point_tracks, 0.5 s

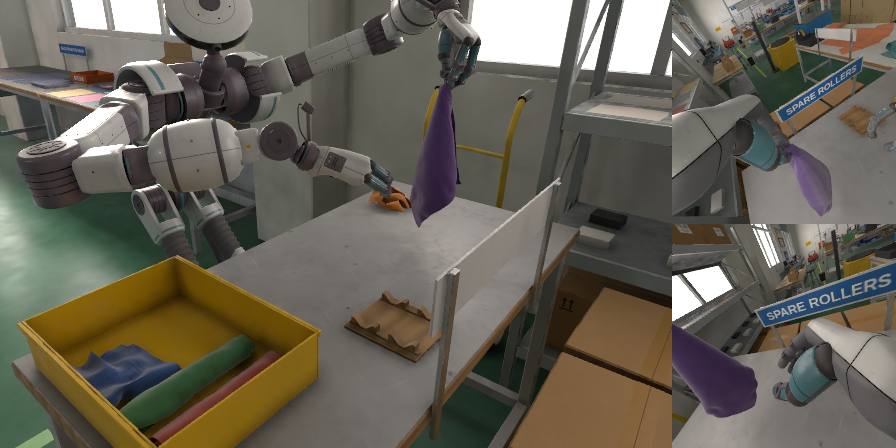R 93 -96 1122, 55 28 78, 73 30 -62, 28, tips 22 33 153, 30 82 154, 6 82 155. L 282 -352 1196, -14 94 32, -64 -33 69, 0, tips 20 -50 153, 29 -65 156, 6 -57 152. Base. Camera 1465, 1 -91 -42
0: (347.3, 161.7, 1.028)
1: (367.0, 178.8, 1.137)
2: (383.2, 183.9, 1.107)
3: (0.022, 0.033, 0.153)
4: (0.030, 0.082, 0.154)
5: (0.006, 0.082, 0.155)
10: (460.3, 28.2, 1.157)
11: (446.3, 79.6, 1.203)
12: (452.8, 80.6, 1.189)
13: (0.020, -0.050, 0.153)
14: (0.029, -0.065, 0.156)
15: (0.006, -0.057, 0.152)
base: (0.000, 0.000, 0.000)

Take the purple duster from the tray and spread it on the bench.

0: (347.3, 161.8, 1.028)
1: (367.0, 178.8, 1.137)
2: (383.3, 184.0, 1.107)
5: (0.006, 0.083, 0.155)
10: (461.2, 28.5, 1.153)
11: (446.1, 79.6, 1.204)
12: (450.8, 80.8, 1.187)
13: (0.025, -0.080, 0.140)
14: (0.028, -0.041, 0.146)
15: (0.007, -0.051, 0.149)
